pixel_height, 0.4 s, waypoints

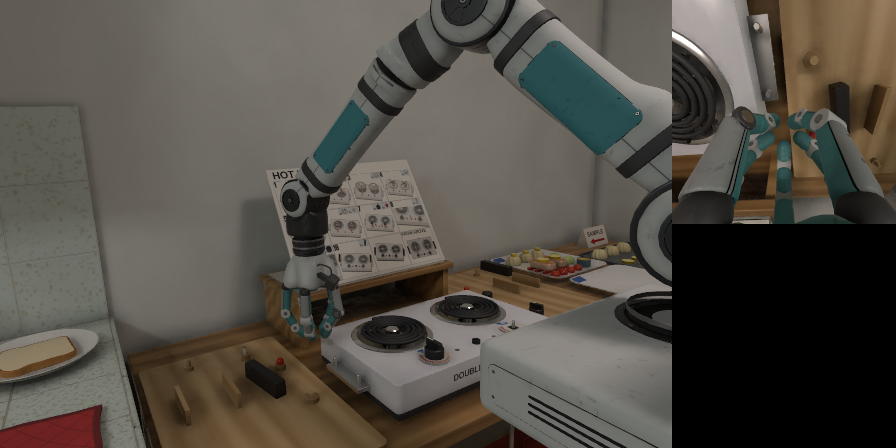R -57 345 804, 1 100 0, -87 1 49, 25, tips 0 -21 146, 19 -6 146, 12 16 146, -12 16 146, -19 -6 146. Base. Camera 446, -1 18 98, 100 5 0

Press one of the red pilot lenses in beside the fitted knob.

R281338073500501501503t500499500i502500501m501501500r499501500l499500500 B500500500
